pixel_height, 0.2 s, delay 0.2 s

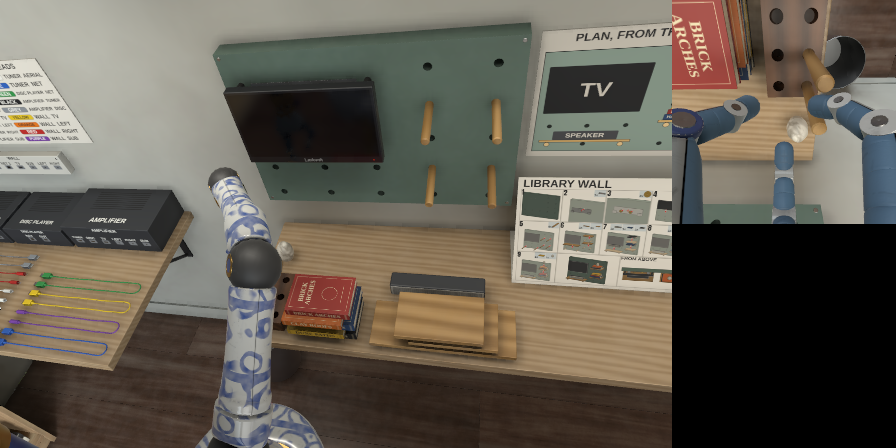R -382 947 812, 1 100 0, -74 1 68, 46, tips 0 -31 146, 27 15 147, -27 16 147. Base. Camera 1186, -13 73 67, 98 18 0

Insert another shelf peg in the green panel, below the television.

R244259217500500501501t500501500i500500500m500500500 B500500500
